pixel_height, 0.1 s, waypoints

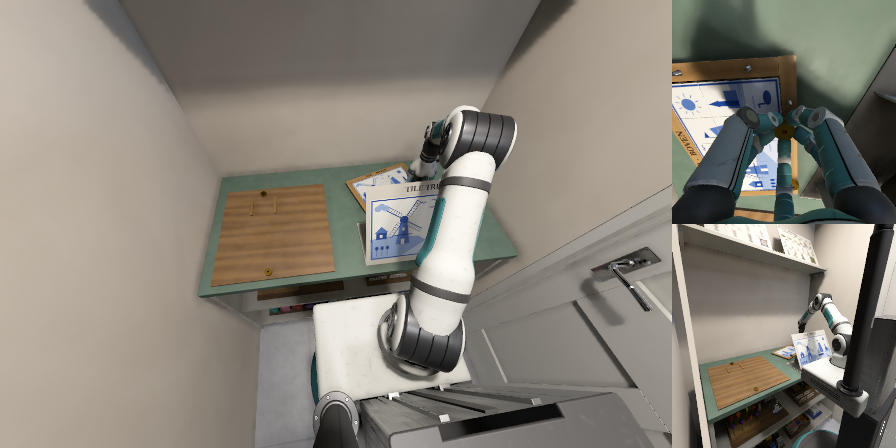R 344 712 678, -1 100 0, -53 -1 -84, 20, tips 0 -16 146, 17 -6 147, 11 15 146, -11 16 145, -18 -5 146. Base. Head -8 56. Camera 778, 0 83 56, 100 0 0

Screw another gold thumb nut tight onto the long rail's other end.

R419186058500492500486t500510495i485504492m490487492r509489493l514505492 B500500500 E495500
